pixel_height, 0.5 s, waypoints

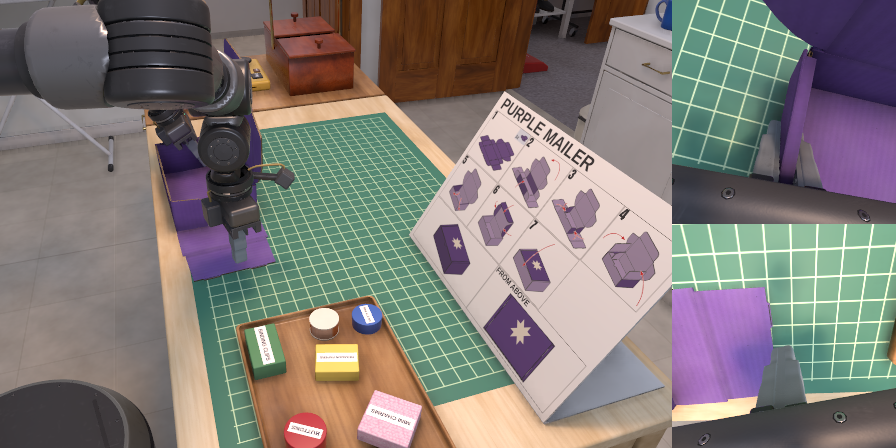R -160 575 721, 0 100 0, 48 0 -88, 0. L -292 601 1093, 42 90 16, 36 0 -93, 9. Base. Camera 624, 0 58 81, 100 0 0

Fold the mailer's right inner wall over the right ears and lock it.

R241267019500500500500 L205161012502501496491 B500500500
